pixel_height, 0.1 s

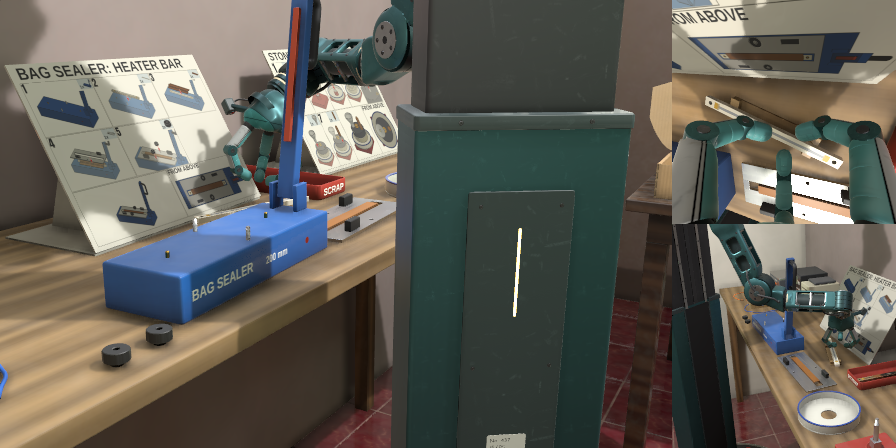R -135 271 1285, -21 96 -16, 81 26 53, 30, tips 0 -24 136, 20 12 137, -20 12 137. Base. Camera 326, 0 26 97, 100 0 0

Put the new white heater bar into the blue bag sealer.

R253188051500485503501t500500500i500500500m500500500 B500500500
